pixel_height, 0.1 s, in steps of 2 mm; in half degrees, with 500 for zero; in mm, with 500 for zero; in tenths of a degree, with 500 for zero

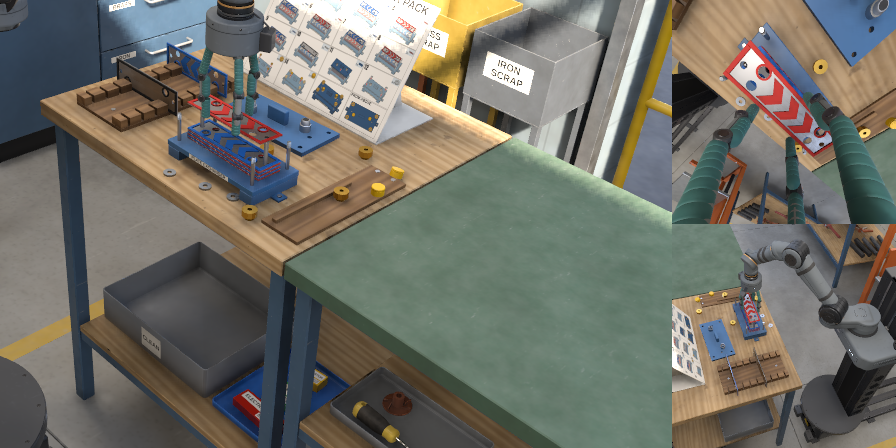R -112 831 1530, -1 100 -1, 68 1 73, 78. Base. Camera 1812, 6 57 82, 100 -10 0

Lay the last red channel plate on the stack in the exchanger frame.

R229117488500500500492
